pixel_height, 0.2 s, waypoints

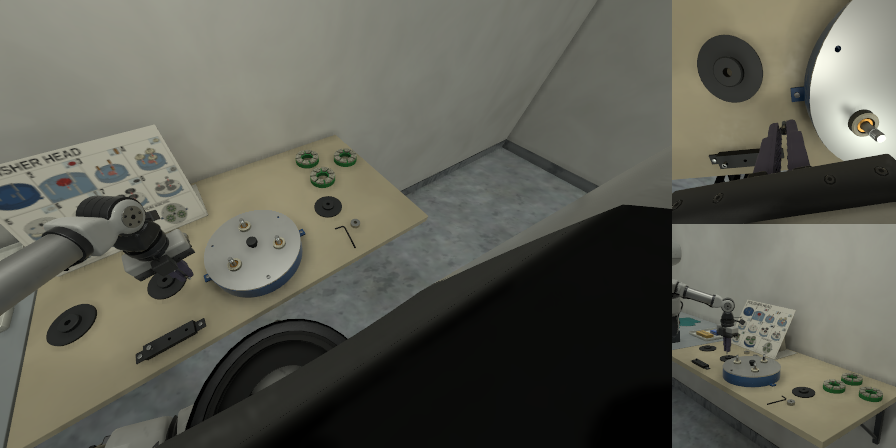R -375 513 242, 0 100 0, 78 0 63, 8. Base. Camera 603, 0 79 61, 100 0 0

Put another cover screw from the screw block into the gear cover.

R188262095500461500492 B500500500
